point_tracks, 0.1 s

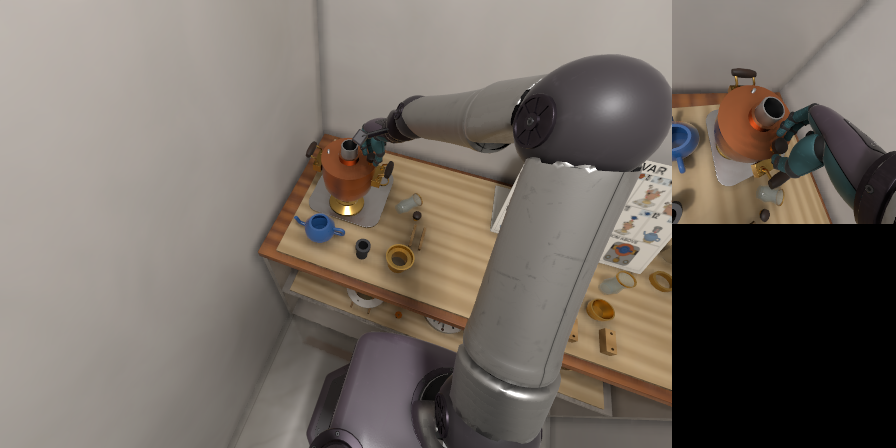R 93 -177 806, 0 51 86, -38 -79 48, 29, tips 15 24 124, 24 68 125, 7 69 125, -10 40 66, -22 40 59. Base. Camera 858, 0 -51 -86
0: (375.9, 117.6, 0.703)
1: (375.1, 161.4, 0.794)
2: (366.8, 148.4, 0.818)
3: (0.015, 0.024, 0.124)
4: (0.024, 0.068, 0.125)
5: (0.007, 0.069, 0.125)
6: (-0.010, 0.040, 0.066)
7: (-0.022, 0.040, 0.059)
base: (0.000, 0.000, 0.000)

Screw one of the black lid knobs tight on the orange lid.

0: (376.0, 117.7, 0.703)
1: (374.3, 160.3, 0.797)
2: (367.5, 149.6, 0.816)
3: (0.015, 0.029, 0.124)
4: (0.024, 0.063, 0.125)
5: (0.007, 0.064, 0.125)
7: (-0.021, 0.039, 0.059)
